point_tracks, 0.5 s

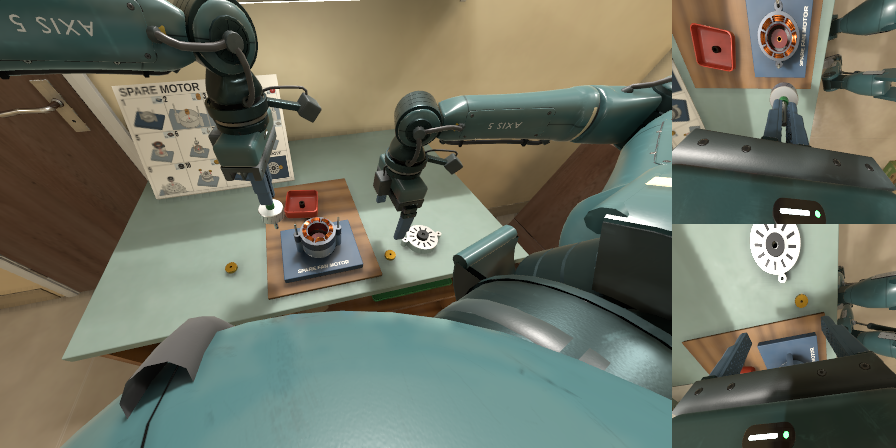R 118 -20 491, 0 63 77, 22 75 -62, 98. L -117 -50 378, 0 65 76, 0 76 -65, 7. Base. Head -29 50. Camera 481, 0 -64 -76
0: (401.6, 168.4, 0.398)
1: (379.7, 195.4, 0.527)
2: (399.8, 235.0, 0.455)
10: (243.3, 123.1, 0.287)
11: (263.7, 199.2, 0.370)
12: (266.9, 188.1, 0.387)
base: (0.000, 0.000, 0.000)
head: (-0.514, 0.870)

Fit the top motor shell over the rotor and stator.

0: (439.9, 187.4, 0.449)
1: (411.7, 207.8, 0.578)
2: (434.5, 245.1, 0.505)
10: (306.8, 134.7, 0.327)
11: (312.6, 199.4, 0.413)
12: (313.3, 191.8, 0.426)
head: (-0.513, 0.869)
